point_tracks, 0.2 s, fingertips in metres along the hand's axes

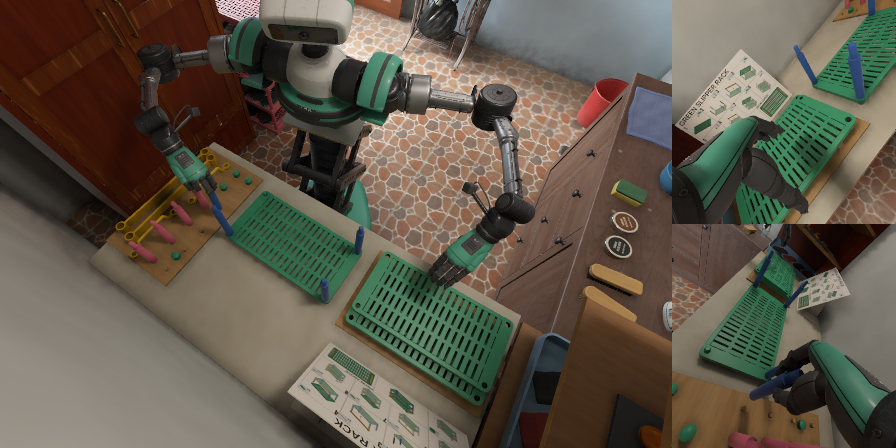R -380 -112 964, -1 47 88, 71 62 -33, 15, tips 15 33 124, 24 62 125, 6 62 125, -10 43 56, -22 41 51. L 293 100 857, -1 46 89, 80 -53 28, 96, tips 15 12 123, 21 -106 124, 4 -106 125, -13 -107 122, -28 -104 102. Base. Camera 1820, 1 -46 -89
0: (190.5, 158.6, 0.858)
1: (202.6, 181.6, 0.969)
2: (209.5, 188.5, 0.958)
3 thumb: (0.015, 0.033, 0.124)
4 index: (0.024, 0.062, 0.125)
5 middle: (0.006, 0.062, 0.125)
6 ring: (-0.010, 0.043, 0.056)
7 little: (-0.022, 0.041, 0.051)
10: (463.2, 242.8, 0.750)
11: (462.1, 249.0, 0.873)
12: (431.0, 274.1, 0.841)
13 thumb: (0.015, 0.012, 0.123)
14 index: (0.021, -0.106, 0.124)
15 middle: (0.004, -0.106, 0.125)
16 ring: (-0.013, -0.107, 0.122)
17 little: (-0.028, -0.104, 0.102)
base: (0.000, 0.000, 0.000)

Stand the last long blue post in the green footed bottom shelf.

0: (216.7, 149.6, 0.872)
1: (226.7, 174.8, 0.980)
2: (232.0, 177.8, 0.975)
3 thumb: (0.018, 0.052, 0.117)
4 index: (0.022, 0.050, 0.121)
5 middle: (0.005, 0.053, 0.121)
7 little: (-0.021, 0.041, 0.052)
10: (463.4, 242.8, 0.750)
11: (462.3, 249.1, 0.873)
12: (431.2, 274.2, 0.840)
